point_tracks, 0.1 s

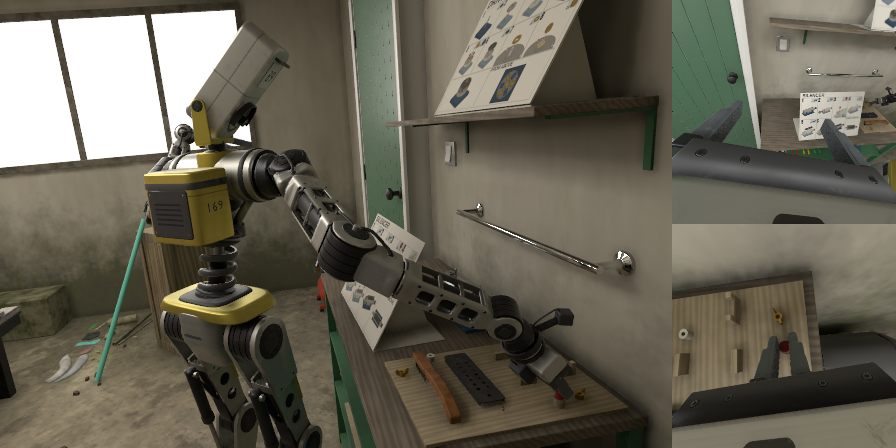R 419 306 797, 65 69 31, 26 19 -95, 14. L -318 -267 1491, 98 21 5, -2 36 -93, 110. Base. Camera 552, -9 -97 -21
0: (527.1, 348.2, 0.759)
1: (552.8, 382.0, 0.813)
2: (566.8, 392.1, 0.781)
10: (209.7, 138.9, 1.485)
11: (239.5, 150.2, 1.431)
12: (247.8, 143.2, 1.552)
base: (0.000, 0.000, 0.000)

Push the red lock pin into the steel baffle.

0: (527.1, 345.6, 0.758)
1: (555.7, 381.6, 0.805)
2: (563.8, 387.5, 0.786)
